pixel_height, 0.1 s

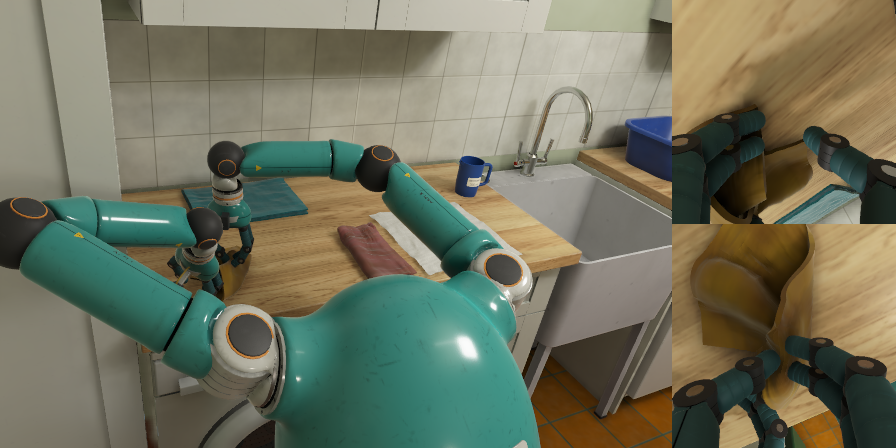R -160 670 990, 3 100 6, 100 -3 -1, 3, tips 0 -12 145, 12 8 146, -12 8 146. L -228 707 933, -19 87 45, -88 -35 31, 30, tips 0 24 145, 12 -22 146, -12 -23 147. Camera 738, 5 49 87, 99 -10 0

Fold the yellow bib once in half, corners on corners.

R230256068500500500497t500509496i500493497m500493497 L192284029500500500501t500500500i500499500m500500500
